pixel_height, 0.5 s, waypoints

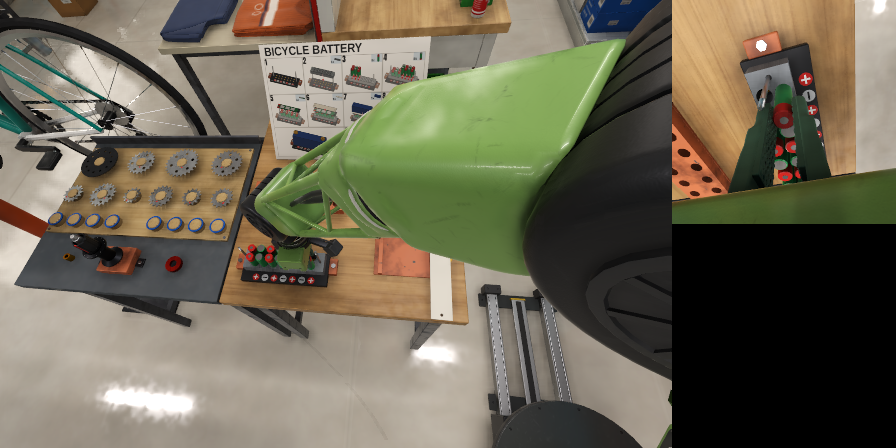R -141 652 260, 0 100 0, -11 0 -99, 17. Camera 727, -11 88 47, 99 12 0

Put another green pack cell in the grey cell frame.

R308262062500500500493
